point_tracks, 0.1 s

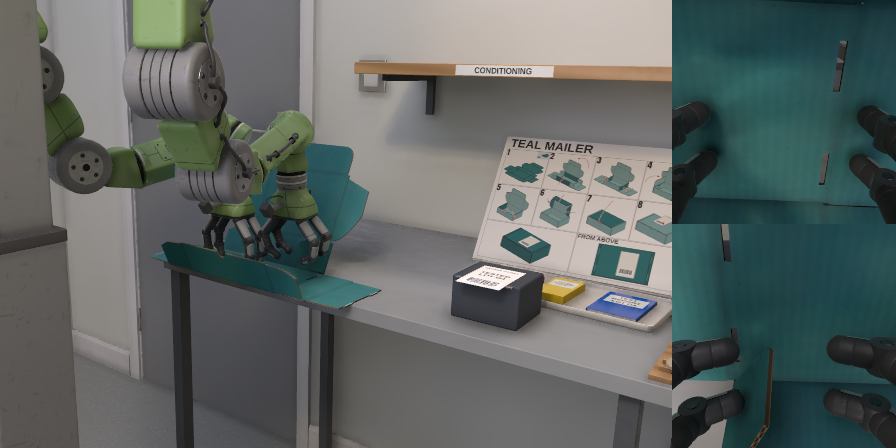R -80 71 1383, 4 96 29, -83 -13 54, 49, tips 18 -33 132, 18 32 131, -18 32 131, -18 -33 132. L -215 71 1452, -1 97 23, -81 -14 57, 93, tips 18 54 147, 18 -55 146, -18 -54 147, -18 55 146. Base. Camera 1211, 2 -98 -22
0: (291.8, 200.8, 1.348)
1: (309.0, 261.3, 1.364)
2: (281.5, 255.8, 1.401)
3: (0.018, -0.033, 0.132)
4: (0.018, 0.032, 0.131)
5: (-0.018, 0.032, 0.131)
6: (-0.018, -0.033, 0.132)
10: (231.6, 200.7, 1.424)
11: (214.0, 252.1, 1.484)
12: (253.0, 261.2, 1.420)
13: (0.018, 0.054, 0.147)
14: (0.018, -0.055, 0.146)
15: (-0.018, -0.054, 0.147)
16: (-0.018, 0.055, 0.146)
base: (0.000, 0.000, 0.000)

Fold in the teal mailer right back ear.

0: (283.0, 202.8, 1.372)
1: (299.1, 262.5, 1.387)
2: (273.5, 256.5, 1.427)
3: (0.018, -0.033, 0.131)
6: (-0.018, -0.030, 0.130)
10: (230.7, 209.1, 1.427)
11: (213.2, 260.1, 1.486)
12: (250.8, 269.7, 1.422)
13: (0.019, 0.054, 0.147)
14: (0.018, -0.052, 0.148)
16: (-0.018, 0.040, 0.148)
